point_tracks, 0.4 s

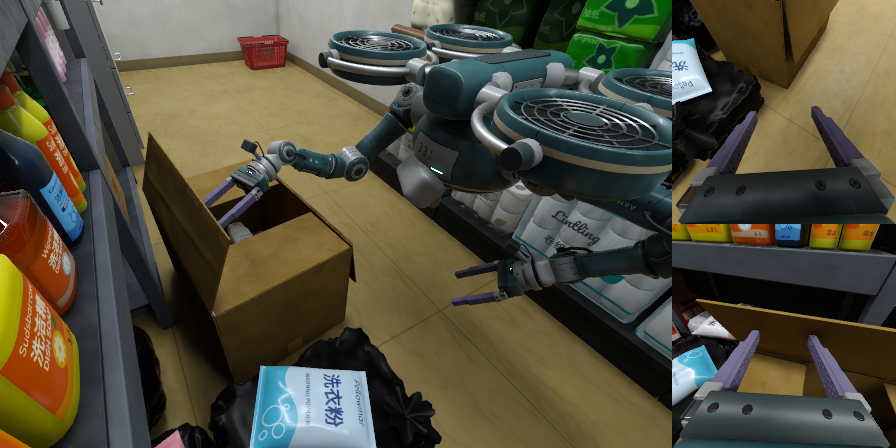R -271 -18 719, -61 68 -40, -77 -39 51, 72. L 302 156 809, -74 29 60, 35 -60 72, 80. Camera 945, 4 -76 -64
0: (249.9, 179.9, 0.767)
1: (223.2, 222.8, 0.696)
2: (198.8, 206.9, 0.742)
10: (510.0, 276.8, 0.737)
11: (459.6, 272.1, 0.845)
12: (456.4, 302.1, 0.773)

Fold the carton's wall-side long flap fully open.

0: (234.1, 200.6, 0.700)
1: (200.3, 248.0, 0.620)
2: (173.5, 226.3, 0.672)
10: (509.8, 276.8, 0.737)
11: (459.5, 272.1, 0.846)
12: (456.2, 302.1, 0.773)
